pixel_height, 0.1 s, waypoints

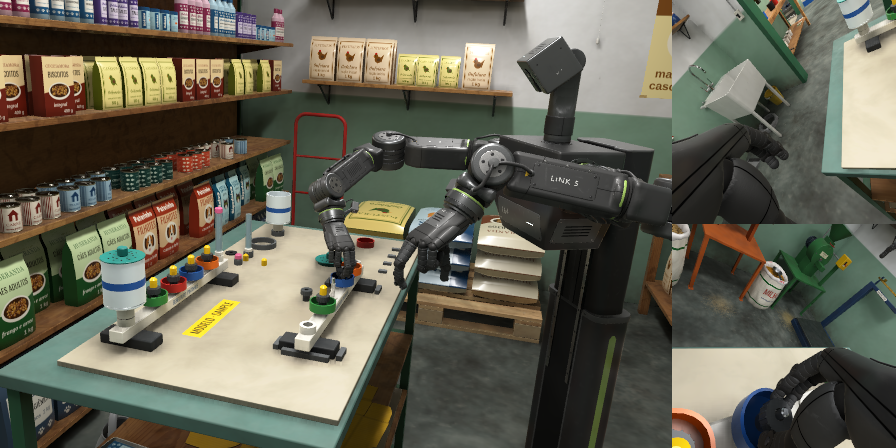R 41 496 1320, -1 100 2, 40 3 -92, 25, tips 12 18 105, 20 54 106, 6 56 105, -8 33 55, -18 33 50. L 156 333 873, 0 100 0, 91 0 42, 69, tips 13 2 105, 20 -80 105, 5 -80 105, -8 -33 55, -18 -33 50. Base. Camera 598, 1 28 96, 100 -5 0

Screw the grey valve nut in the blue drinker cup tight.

R342269104498565500484t501513498i500495498m499493498r500500499l500500499 L422277265500500500499t500499500i500500500m500500500r500499499l500500500 B500500500
